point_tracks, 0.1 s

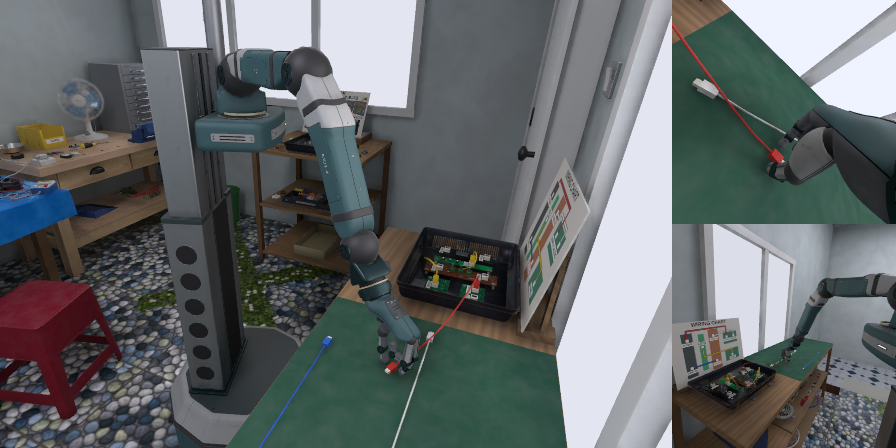R 113 271 756, -11 93 34, 70 32 -64, 16, tips 15 25 124, 15 68 125, 6 44 74. Base. Camera 1358, 2 -91 -42
0: (403.3, 308.9, 0.716)
1: (385.6, 356.6, 0.768)
2: (400.2, 366.7, 0.745)
3: (0.015, 0.025, 0.124)
4: (0.015, 0.068, 0.125)
5: (0.006, 0.044, 0.074)
base: (0.000, 0.000, 0.000)

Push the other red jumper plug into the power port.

0: (402.1, 309.4, 0.718)
1: (385.9, 357.8, 0.768)
2: (397.9, 366.1, 0.749)
3: (0.015, 0.030, 0.124)
4: (0.015, 0.065, 0.125)
